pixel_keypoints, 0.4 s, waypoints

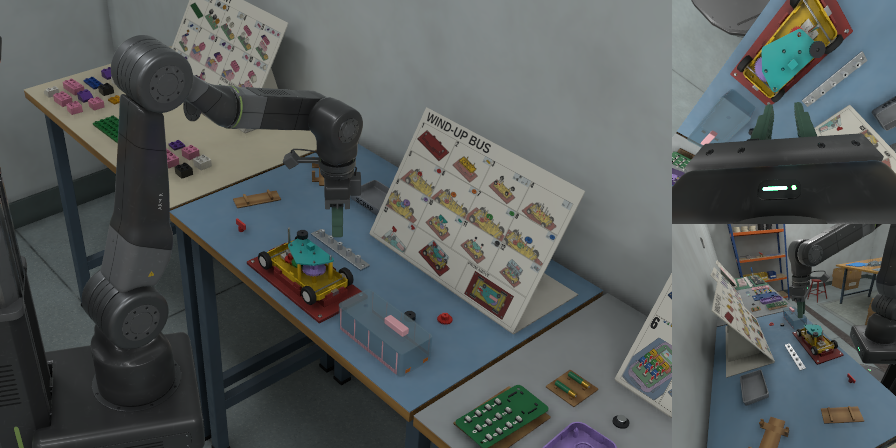R 3 3 1821, 1 83 56, 0 -56 83, 29. Base. Camera 1980, 0 -82 -57

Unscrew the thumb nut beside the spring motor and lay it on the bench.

R467408526461493528476476523 B500500500
